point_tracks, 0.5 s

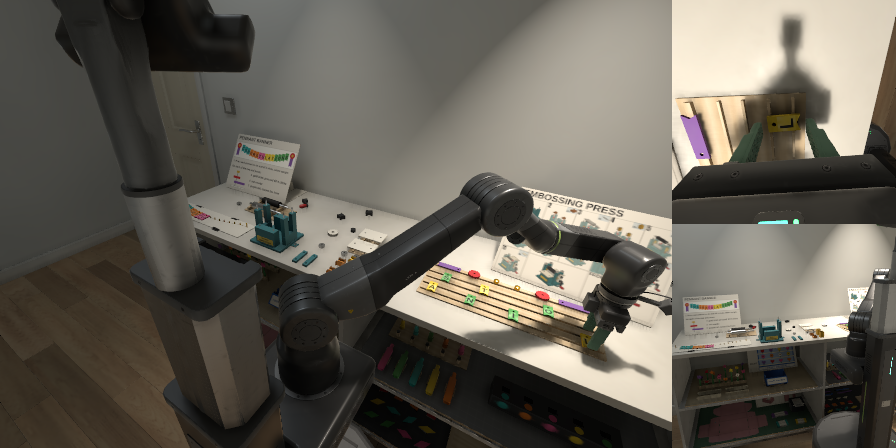R 647 281 771, -1 87 49, -48 43 -77, 57. Base. Camera 654, 1 -87 -49
0: (612.3, 298.6, 0.712)
1: (588.2, 323.7, 0.800)
2: (593.2, 345.3, 0.741)
base: (0.000, 0.000, 0.000)

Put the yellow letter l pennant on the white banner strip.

0: (609.5, 302.3, 0.719)
1: (586.2, 327.3, 0.807)
2: (591.0, 348.7, 0.747)
